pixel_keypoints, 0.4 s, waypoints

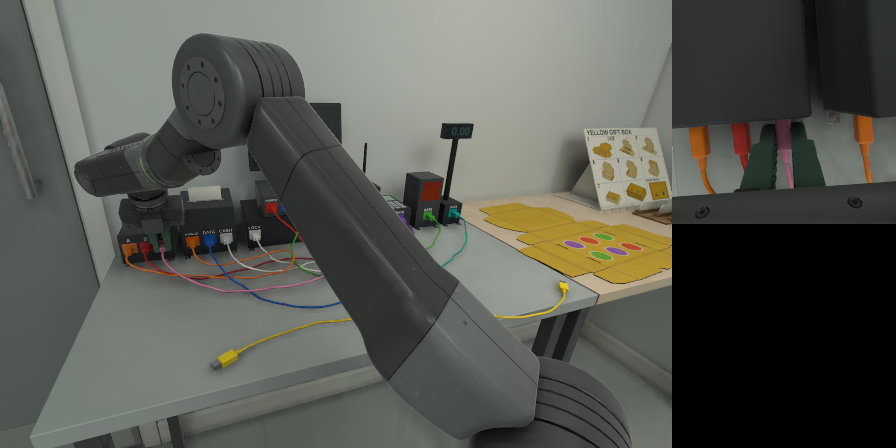R -386 47 759, -15 74 66, 94 -10 33, 11. Base. Camera 1195, 3 -92 -39

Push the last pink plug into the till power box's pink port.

R315467501316532498338528504 B500500500
